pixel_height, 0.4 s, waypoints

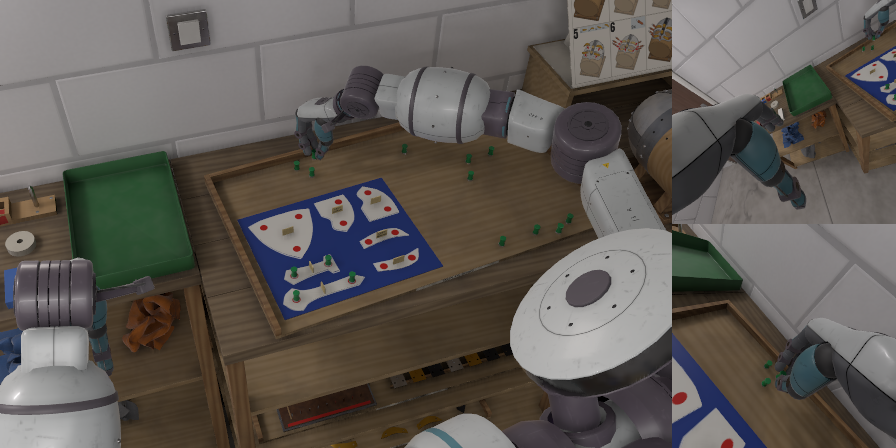R -33 1133 1318, -3 100 3, -69 -4 72, 6, tips 22 44 153, 34 72 155, 9 69 155. L -349 911 652, 0 100 0, 45 0 -89, 119, tips 21 14 152, 30 -130 154, 6 -130 154. Base. Camera 1221, 1 72 69, 100 -1 0

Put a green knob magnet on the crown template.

R290173091500501500499t500500500i500500500m500500500 L091327310 B500500500
